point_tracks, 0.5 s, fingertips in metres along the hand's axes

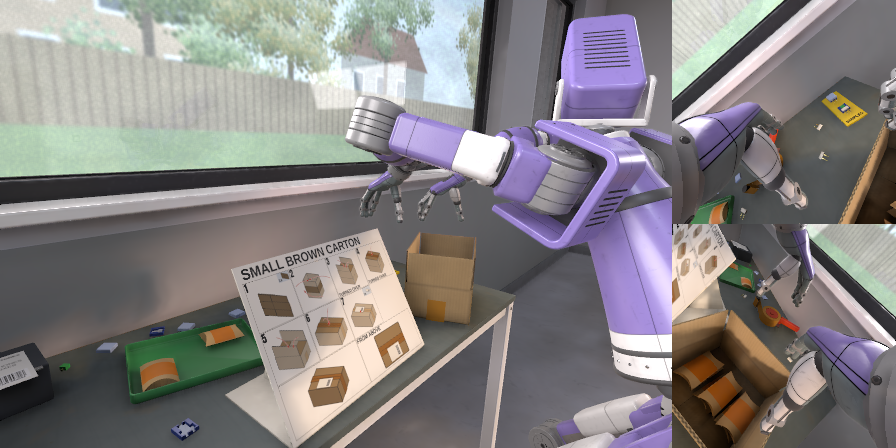R 327 -20 1153, -2 98 21, -100 -3 4, 96, tips 15 -13 123, 21 105 124, 4 106 125, -12 107 122. L 139 -24 1081, -2 98 22, 65 18 -74, 96, tips 15 12 123, 21 -106 124, 4 -106 125, -13 -107 122. Base. Camera 477, 2 -98 -22
0: (443.7, 177.5, 1.128)
1: (459.6, 216.9, 1.150)
2: (421.7, 215.9, 1.156)
3 thumb: (0.015, -0.013, 0.123)
4 index: (0.021, 0.105, 0.124)
5 middle: (0.004, 0.106, 0.125)
6 ring: (-0.012, 0.107, 0.122)
10: (384.8, 173.2, 1.055)
11: (398.4, 218.1, 1.038)
12: (368.6, 211.7, 1.124)
13 thumb: (0.015, 0.012, 0.123)
14 index: (0.021, -0.106, 0.124)
15 middle: (0.004, -0.106, 0.125)
16 ring: (-0.013, -0.107, 0.122)
base: (0.000, 0.000, 0.000)

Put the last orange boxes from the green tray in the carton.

4 index: (0.021, 0.106, 0.124)
14 index: (0.021, -0.105, 0.124)
16 ring: (-0.013, -0.106, 0.122)
base: (0.004, 0.015, 0.012)
